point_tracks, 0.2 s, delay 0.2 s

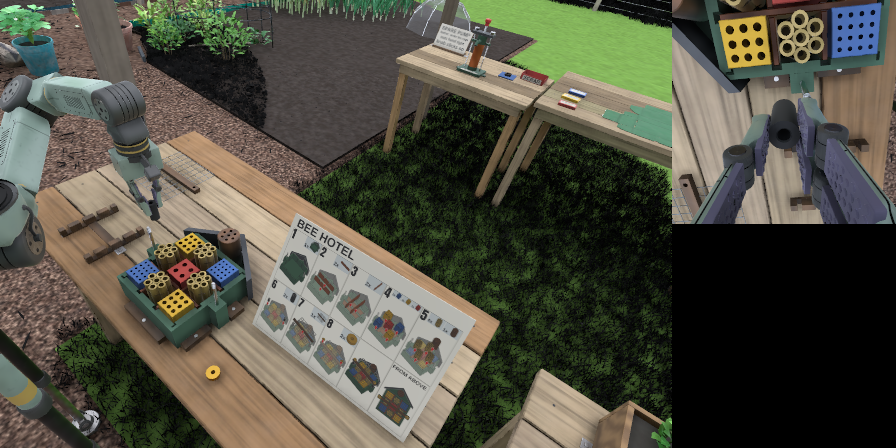R -432 -50 879, -10 72 69, -70 44 -56, 20. Base. Camera 821, 10 -72 -68
0: (135.9, 158.3, 0.796)
1: (157.9, 198.0, 0.890)
2: (141.1, 204.9, 0.868)
base: (0.000, 0.000, 0.000)

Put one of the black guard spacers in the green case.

0: (127.3, 164.7, 0.786)
1: (149.6, 205.2, 0.877)
2: (133.6, 211.0, 0.858)
